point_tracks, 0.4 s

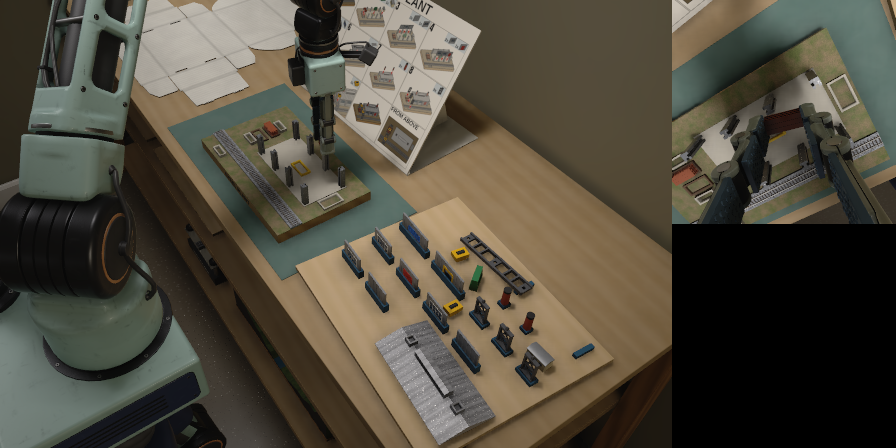R -22 -159 1178, 3 68 73, 30 69 -66, 33. Base. Camera 871, -2 -68 -73
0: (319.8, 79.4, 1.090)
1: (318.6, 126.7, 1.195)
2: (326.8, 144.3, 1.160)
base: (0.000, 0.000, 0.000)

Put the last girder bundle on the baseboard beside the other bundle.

0: (277.7, 58.2, 1.136)
1: (281.0, 110.6, 1.230)
2: (285.5, 116.3, 1.218)
